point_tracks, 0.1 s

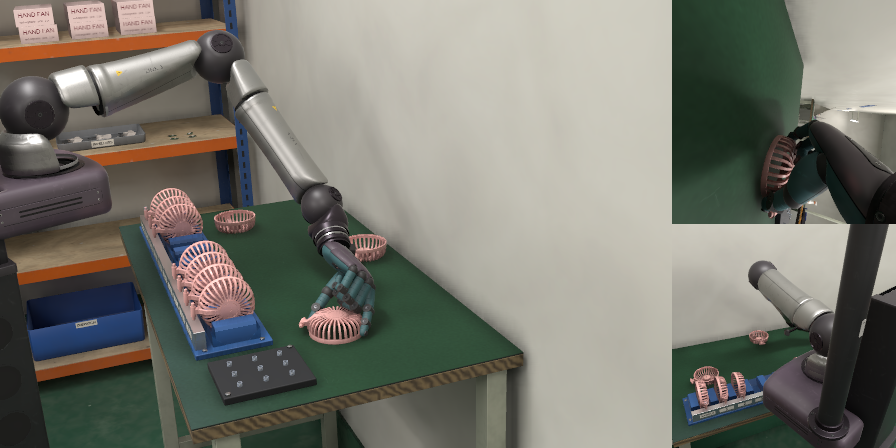R 4 165 1409, -35 86 -38, 85 12 -52, 59, tips 15 -3 125, 15 98 126, 6 44 68, -9 40 61, -20 39 54. Base. Camera 1408, -5 -94 -32
0: (361.7, 258.9, 1.454)
1: (317.5, 317.3, 1.429)
2: (357.8, 325.9, 1.389)
3: (0.015, -0.003, 0.125)
4: (0.015, 0.098, 0.126)
5: (0.006, 0.044, 0.068)
6: (-0.009, 0.040, 0.061)
7: (-0.020, 0.039, 0.054)
base: (0.000, 0.000, 0.000)

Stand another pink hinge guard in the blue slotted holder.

0: (361.5, 257.6, 1.454)
1: (321.1, 316.8, 1.425)
2: (353.7, 323.7, 1.392)
3: (0.015, 0.009, 0.126)
4: (0.016, 0.087, 0.128)
5: (0.006, 0.044, 0.066)
6: (-0.010, 0.040, 0.058)
7: (-0.020, 0.039, 0.053)
